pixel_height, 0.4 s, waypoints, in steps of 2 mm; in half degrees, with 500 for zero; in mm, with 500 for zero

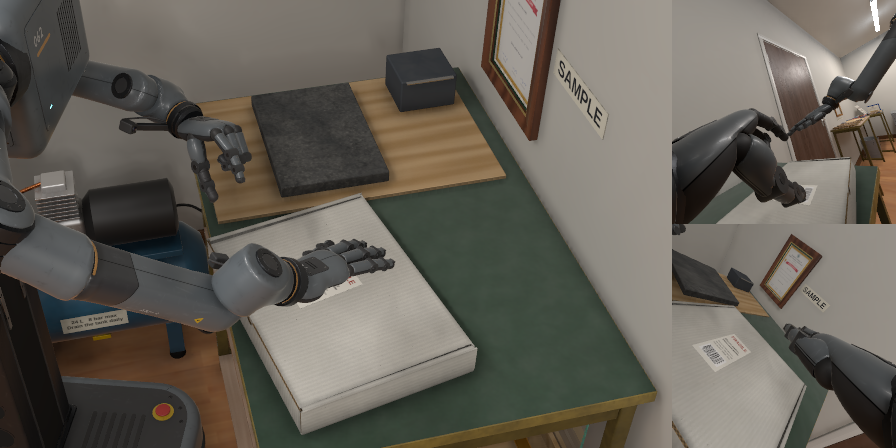R -10 1073 1031, 18 97 17, 70 -24 68, 28, tips 58 103 74, 33 142 96, 6 153 102, -22 144 97. L -172 1041 1264, 37 61 -70, -66 70 27, 46, tips 17 -3 124, 27 -88 125, 6 -43 75, -13 -40 67. Camera 2077, 0 67 75, 100 0 0

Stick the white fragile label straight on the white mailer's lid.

R268314454502494497499t501500500i500501500m500499501r500500499 L227182518500500500501t500500500i501500500m500500500r500500500
